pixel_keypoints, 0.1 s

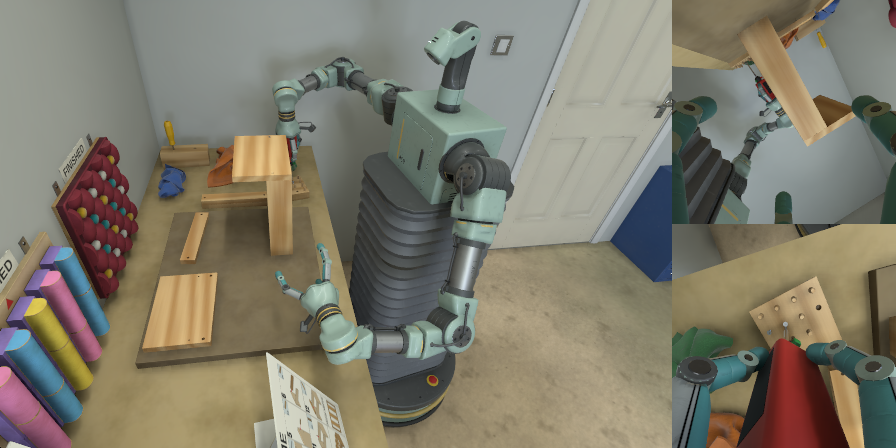R -175 -265 1492, 0 76 65, -58 53 -62, 38, tips 0 -23 146, 26 15 146, -25 13 146. L -76 118 1010, -37 -57 73, -93 18 -33, 128, tips 0 72 146, 62 -36 147, -62 -37 147. Base. Camera 900, 6 -78 -63

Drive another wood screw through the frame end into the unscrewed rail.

R451353500458392497450399503t500537476i455474464m543476465 L486616500441576499497556501i501499500m500500500 B500500500
